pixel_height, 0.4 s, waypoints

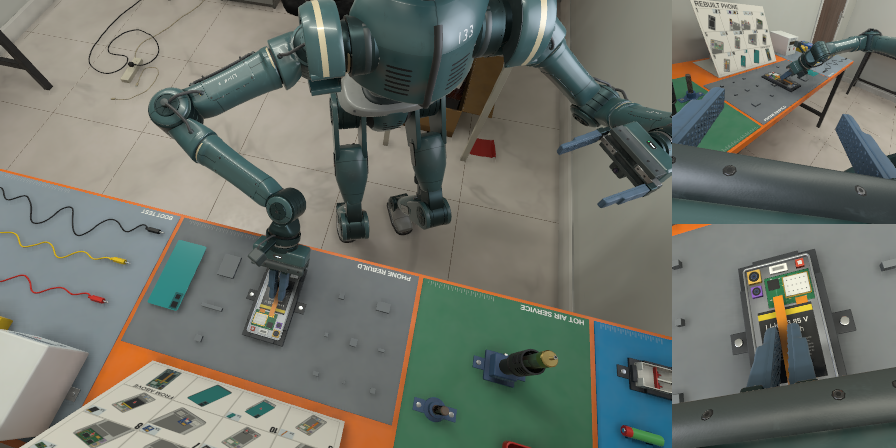R -147 763 206, -17 77 -61, -96 0 27, 9. L 428 537 356, -95 12 -30, -30 3 95, 110. Base. Camera 797, -2 90 44, 100 2 0

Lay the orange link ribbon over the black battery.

R277293030500499499498 B500500500
